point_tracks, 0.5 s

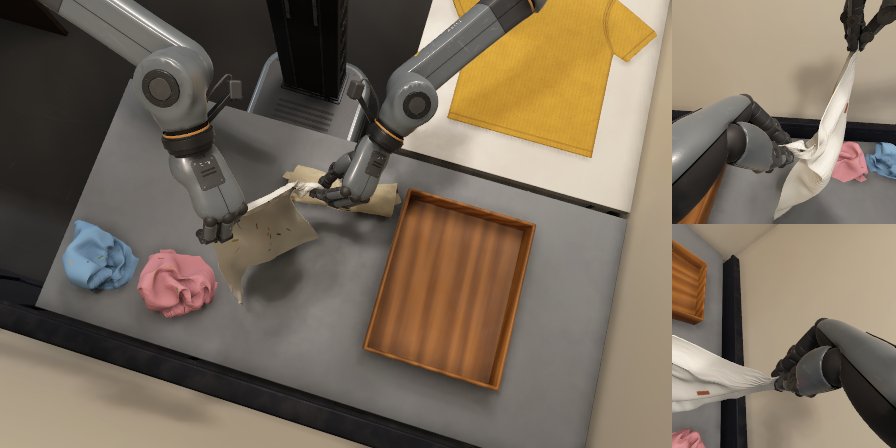R -173 0 735, -25 52 82, 58 76 -30, 0, tips 14 43 124, 24 51 125, 6 51 126, -13 48 121. L -28 -62 878, -70 21 68, 2 -95 32, 0, tips 17 -46 123, 24 -55 126, 6 -46 124, -13 -47 121. Base. Camera 1165, 0 -20 -98
0: (223.6, 175.0, 0.637)
1: (214.4, 218.2, 0.738)
2: (221.3, 228.5, 0.732)
3: (0.014, 0.043, 0.124)
4: (0.024, 0.051, 0.125)
5: (0.006, 0.051, 0.126)
6: (-0.013, 0.048, 0.121)
10: (369.9, 168.7, 0.797)
11: (319.2, 182.9, 0.881)
12: (318.9, 193.4, 0.875)
13: (0.017, -0.046, 0.123)
14: (0.024, -0.055, 0.126)
15: (0.006, -0.046, 0.124)
16: (-0.013, -0.047, 0.121)
base: (0.000, 0.000, 0.000)

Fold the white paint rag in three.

0: (231.6, 155.9, 0.646)
1: (213.2, 212.3, 0.732)
2: (222.5, 220.8, 0.727)
3: (0.020, 0.072, 0.111)
4: (0.022, 0.034, 0.118)
5: (0.006, 0.040, 0.120)
6: (-0.013, 0.048, 0.120)
10: (364.2, 176.2, 0.816)
11: (311.4, 184.9, 0.895)
12: (310.6, 195.4, 0.889)
13: (0.021, -0.072, 0.111)
14: (0.023, -0.036, 0.118)
15: (0.006, -0.040, 0.120)
